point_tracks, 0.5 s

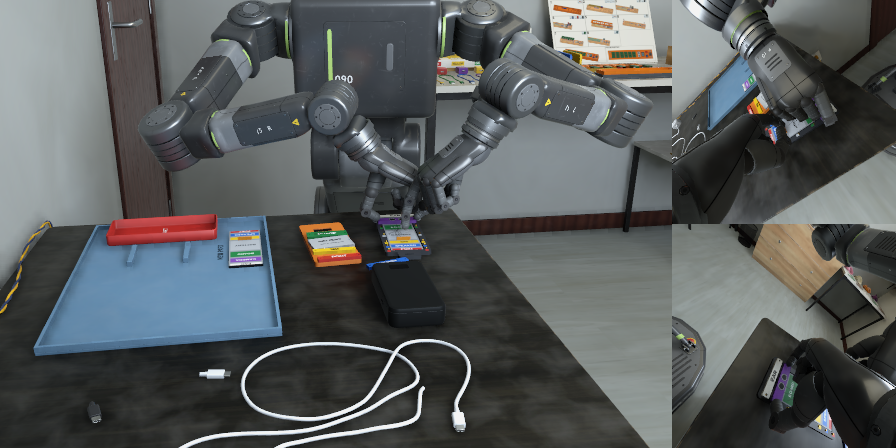R 102 -7 1169, 2 94 34, 100 -4 5, 36, tips 15 11 113, 15 81 113, 7 44 72, -10 40 64, -22 40 58. L 170 -5 1081, 12 93 35, 99 -14 2, 0, tips 33 -77 94, 28 -109 122, 6 -41 64, -10 -37 59, -22 -37 55. Base. Camera 1161, -1 -94 -35
0: (397.0, 149.0, 1.128)
1: (379.3, 219.4, 1.168)
2: (412.8, 218.2, 1.170)
3: (0.015, 0.011, 0.113)
4: (0.015, 0.081, 0.113)
5: (0.007, 0.044, 0.072)
6: (-0.010, 0.040, 0.064)
7: (-0.022, 0.040, 0.058)
10: (439.4, 144.9, 1.038)
11: (451.3, 218.9, 1.081)
12: (438.6, 220.7, 1.080)
13: (0.033, -0.077, 0.094)
14: (0.028, -0.109, 0.122)
15: (0.006, -0.041, 0.064)
16: (-0.010, -0.037, 0.059)
17: (-0.022, -0.037, 0.055)
base: (0.000, 0.000, 0.000)

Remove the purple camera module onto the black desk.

0: (397.2, 147.3, 1.126)
1: (384.0, 217.6, 1.167)
2: (407.9, 216.8, 1.169)
3: (0.015, 0.021, 0.111)
4: (0.016, 0.073, 0.112)
5: (0.007, 0.044, 0.070)
6: (-0.010, 0.041, 0.063)
7: (-0.021, 0.040, 0.057)
10: (439.5, 144.6, 1.038)
11: (451.5, 218.7, 1.080)
12: (438.7, 220.5, 1.080)
13: (0.033, -0.078, 0.094)
14: (0.028, -0.110, 0.122)
15: (0.006, -0.040, 0.065)
17: (-0.022, -0.038, 0.055)
